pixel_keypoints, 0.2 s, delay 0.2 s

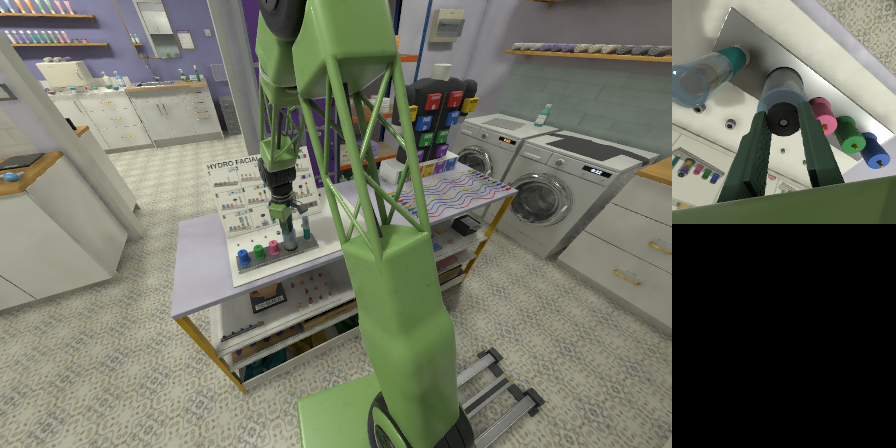R -174 26 814, 0 76 65, -24 63 -74, 27. Base. Head -16 40. Camera 1495, 0 -77 -64

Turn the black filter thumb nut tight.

R447469499455502504448517494 B500500500 E500500
